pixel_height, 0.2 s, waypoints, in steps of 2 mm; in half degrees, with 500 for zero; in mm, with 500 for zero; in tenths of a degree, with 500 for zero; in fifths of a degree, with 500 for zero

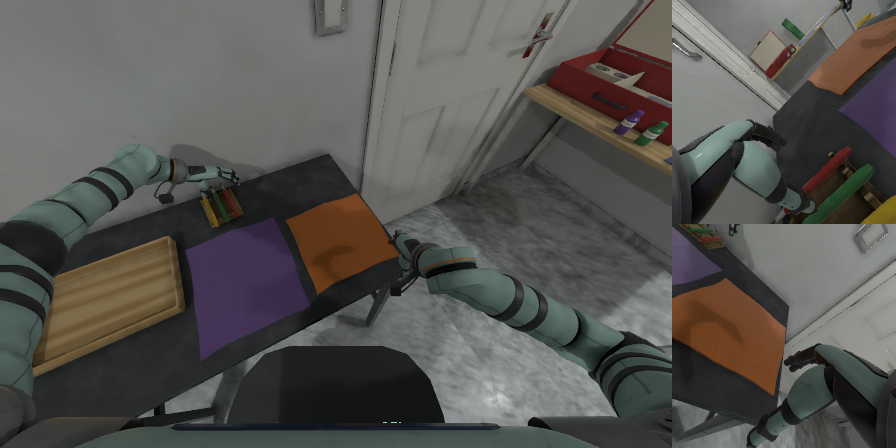R 147 518 251, -1 100 5, -15 -5 99, 81, tips 13 -10 103, 18 89 104, 3 90 105. L -330 533 483, 17 98 11, -82 21 -54, 72, tips 13 3 105, 18 -81 106, 3 -82 105. Base. Head 0 50. Camera 1386, 0 83 56, 100 0 0

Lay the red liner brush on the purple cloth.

R397259434t500500500i500500500m500500500 L227194414500500500466t500482500i500518500m500519500 B500500500 E501500
